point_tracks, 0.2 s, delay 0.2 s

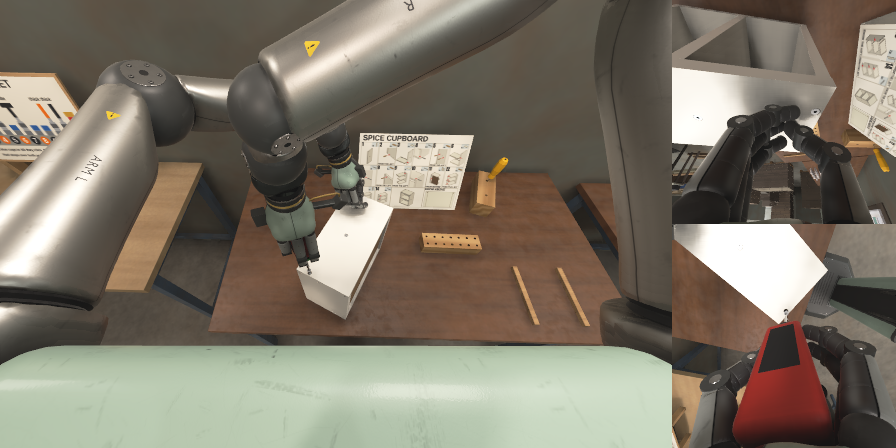R -77 40 494, -2 54 84, 30 80 -51, 36, tips 0 -22 143, 23 27 145, 0 32 147, -23 -15 136. L 65 -65 721, 34 63 70, 43 -76 48, 0, tips 0 8 144, 23 8 139, 0 -6 147, -23 -2 145. Base. Head 0 57. Camera 850, 0 -54 -84
0: (287.9, 207.6, 0.393)
1: (293.6, 231.5, 0.508)
2: (299.8, 254.9, 0.480)
3: (0.000, -0.022, 0.143)
4: (0.023, 0.027, 0.145)
5: (0.000, 0.032, 0.147)
6: (-0.023, -0.015, 0.136)
10: (344.1, 168.8, 0.637)
11: (358.3, 198.4, 0.726)
12: (355.7, 203.3, 0.716)
13: (0.000, 0.008, 0.144)
14: (0.023, 0.008, 0.139)
15: (0.000, -0.006, 0.147)
16: (-0.023, -0.002, 0.145)
base: (0.000, 0.000, 0.000)
head: (0.001, 1.000)

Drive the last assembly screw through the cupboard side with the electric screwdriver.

0: (290.9, 212.1, 0.406)
1: (296.8, 237.3, 0.518)
2: (300.9, 254.3, 0.496)
3: (0.000, 0.014, 0.124)
4: (0.023, 0.004, 0.138)
5: (0.000, 0.003, 0.139)
6: (-0.023, -0.016, 0.136)
10: (343.2, 170.6, 0.645)
11: (357.4, 200.0, 0.732)
12: (354.8, 204.8, 0.722)
13: (0.000, 0.006, 0.143)
14: (0.023, -0.002, 0.146)
15: (0.000, -0.002, 0.145)
16: (-0.023, -0.002, 0.146)
